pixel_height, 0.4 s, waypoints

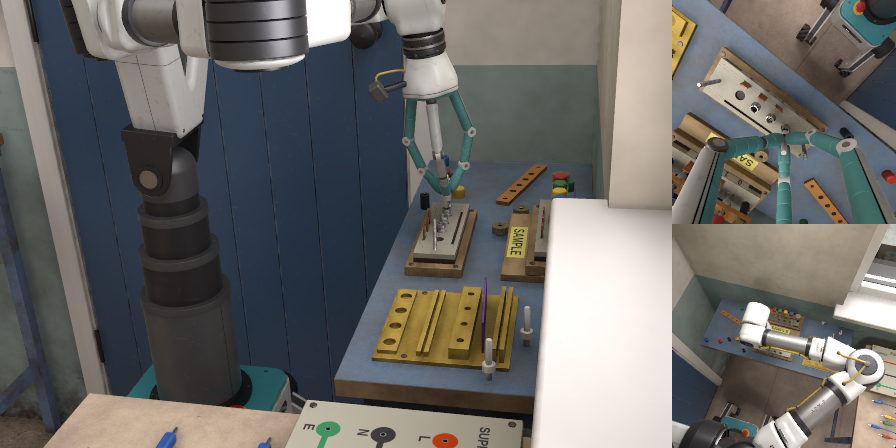R 129 492 1214, 12 99 0, 12 -2 99, 3, tips 0 -7 200, 7 4 200, -7 5 200. Base. Camera 569, -3 41 91, 100 7 0

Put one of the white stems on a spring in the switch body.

R444185077501500501497t500510496i490494496m510492495 B500500500
